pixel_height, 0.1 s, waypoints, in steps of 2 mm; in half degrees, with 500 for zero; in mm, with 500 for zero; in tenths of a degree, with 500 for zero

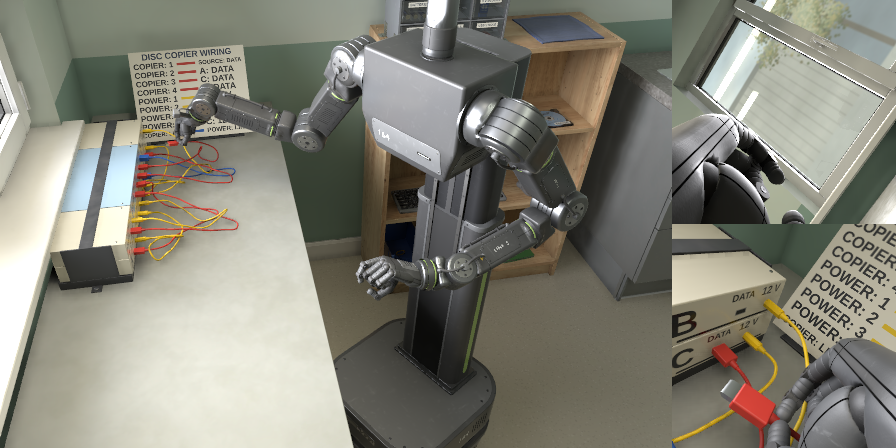R -451 894 1519, -27 95 -18, -52 1 85, 0, tips 15 31 90, 16 43 92, 6 38 53, -8 36 47, -18 35 43. L 59 849 875, -80 49 -34, 54 84 -6, 13, tips 14 -21 90, 14 -57 92, 5 -36 62, -8 -34 56, -18 -33 50. Base. Camera 1783, 0 62 79, 100 -1 0

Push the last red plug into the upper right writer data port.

R169138443501523500500t502517489i504484487r500498501l500500500 L362287467500499500501t500500500i500499500m500500500r500500499l500500500 B500500500
